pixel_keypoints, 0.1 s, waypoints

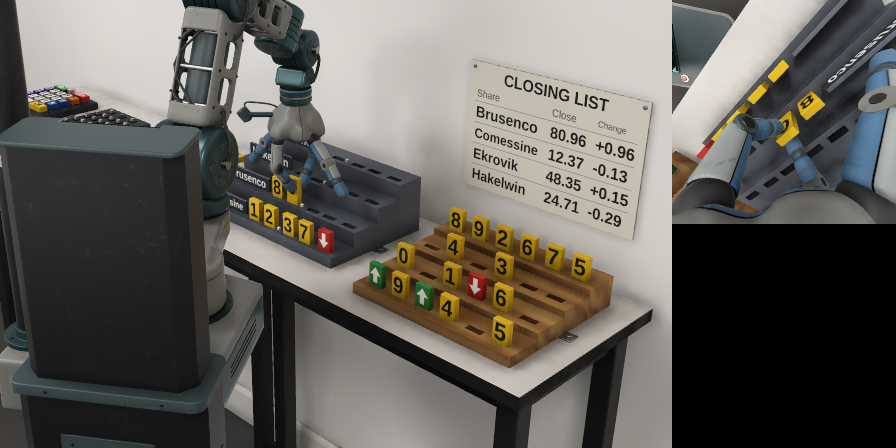R -75 -81 1891, 0 91 42, 71 -29 64, 7, tips 0 -14 157, 124 0 138, 0 12 158, -124 0 138. Base. Camera 764, 1 -91 -41

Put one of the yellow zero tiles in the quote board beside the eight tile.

R459356502457446504465442501t500506497i500500500m500491496 B500500500
